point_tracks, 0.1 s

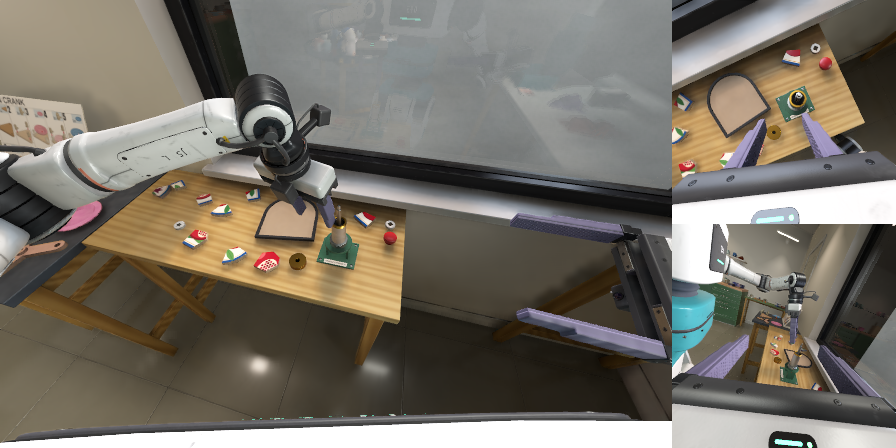R 258 53 301, -94 -20 26, 30 -83 47, 128. L -46 -21 494, 14 42 89, 87 38 -32, 66. Base. Camera 1327, 0 -66 -75
0: (643.1, 287.0, 0.270)
1: (532.8, 319.5, 0.266)
2: (521.6, 217.8, 0.336)
10: (298.5, 181.5, 0.386)
11: (330.9, 220.9, 0.480)
12: (298.3, 206.7, 0.507)
base: (0.000, 0.000, 0.000)

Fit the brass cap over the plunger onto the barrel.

0: (643.0, 286.9, 0.270)
1: (532.7, 319.3, 0.267)
2: (521.6, 217.8, 0.336)
10: (291.0, 197.0, 0.424)
11: (319.2, 236.4, 0.511)
12: (289.7, 221.6, 0.540)
